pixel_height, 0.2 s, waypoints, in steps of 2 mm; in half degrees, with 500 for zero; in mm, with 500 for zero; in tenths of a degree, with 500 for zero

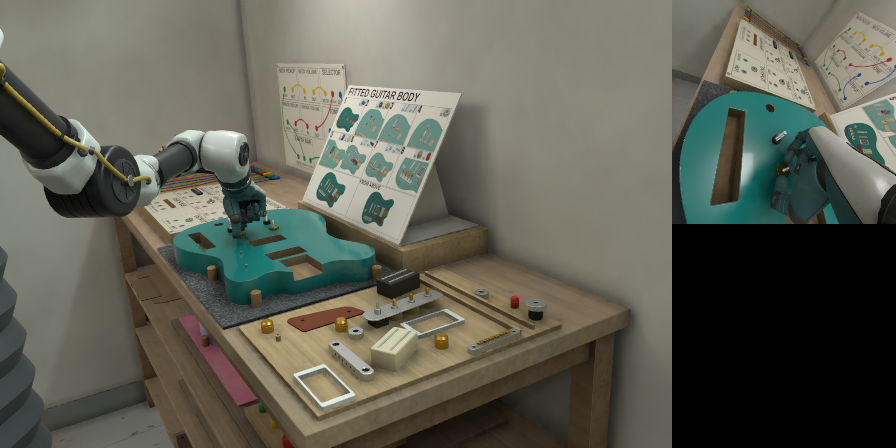R -222 381 1180, 0 100 0, 4 0 100, 10, tips 18 30 106, 18 65 107, 7 44 67, -10 41 59, -22 41 54. Base. Camera 1272, -2 30 95, 100 7 0

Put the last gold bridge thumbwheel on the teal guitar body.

R241235446500500500501t491500500i509500500m500500501r500500502l501500501 B500500500
